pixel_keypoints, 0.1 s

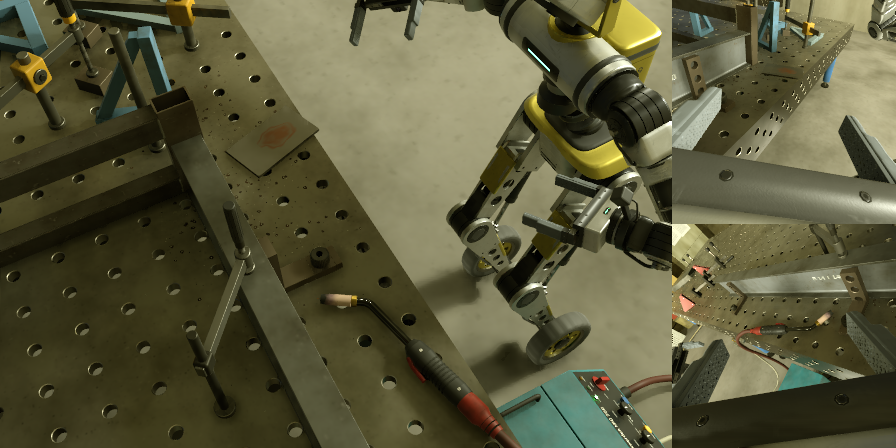R 86 -355 1417, -22 95 -24, -82 -5 57, 110. L 367 -41 1313, -77 -35 52, 62 -58 53, 110. Camera 1354, -6 -58 -81

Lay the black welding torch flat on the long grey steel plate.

R557152514574229515517238514 L771513516
